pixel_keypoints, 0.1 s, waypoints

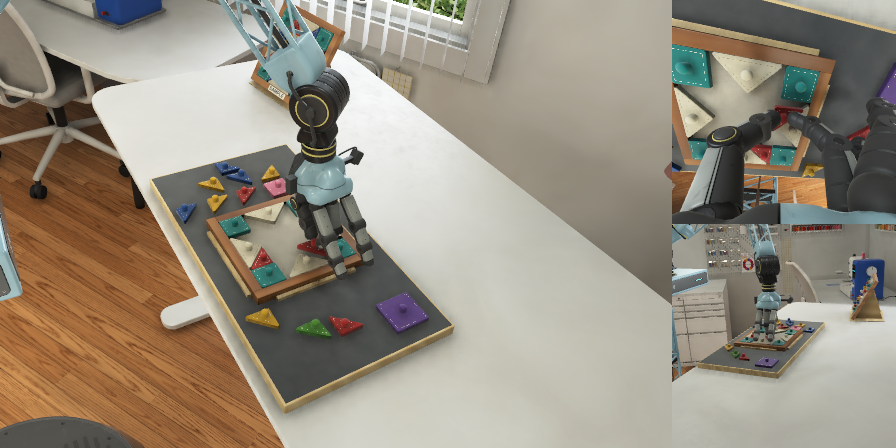R -36 19 1112, -4 78 62, 62 50 -60, 8, tips 0 -17 176, 30 111 167, 0 15 178, -30 111 168. Base. Camera 822, 8 -75 -65

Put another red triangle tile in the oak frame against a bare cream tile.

R484437501479512498486521503t500503498i500500500m500494498r500505496 B500500500
